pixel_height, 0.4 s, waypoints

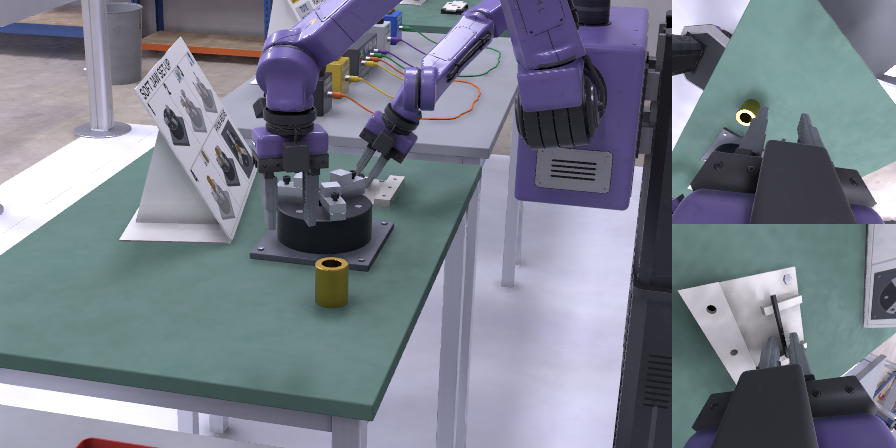R 58 683 2020, -48 87 13, -84 -50 22, 17. L -58 535 1410, 0 100 0, -96 0 -26, 44. Base. Camera 708, 0 36 93, 100 -1 0

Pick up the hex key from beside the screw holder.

R362176025500498500483 L289216173500501500500 B500500500
